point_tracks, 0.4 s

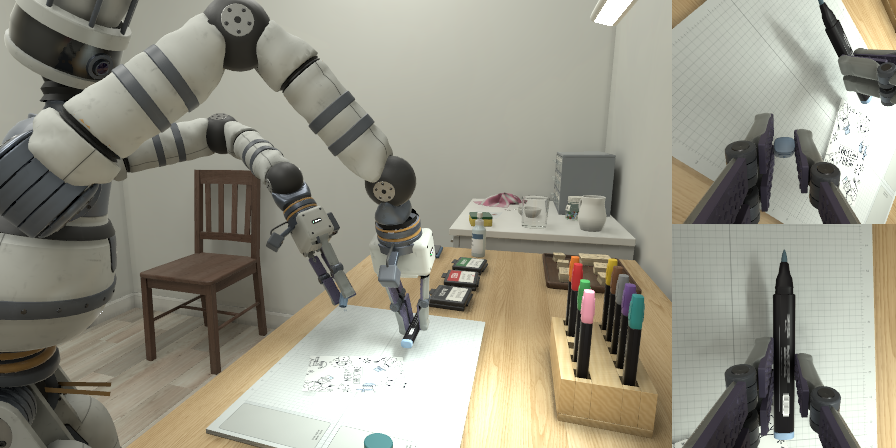R 122 146 719, 21 88 42, 91 -2 -41, 16. L 12 114 803, 47 85 -25, 26 -41 -87, 15. Camera 339, -2 -98 -19
0: (401.6, 250.7, 0.668)
1: (402.2, 315.8, 0.726)
2: (424.6, 317.2, 0.711)
10: (310.5, 229.7, 0.833)
11: (344.7, 285.3, 0.787)
12: (339.1, 291.1, 0.818)

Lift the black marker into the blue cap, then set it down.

0: (396.8, 250.0, 0.646)
1: (401.1, 314.5, 0.707)
2: (414.3, 313.2, 0.704)
10: (328.4, 224.5, 0.865)
11: (359.4, 278.1, 0.815)
12: (351.5, 283.6, 0.825)
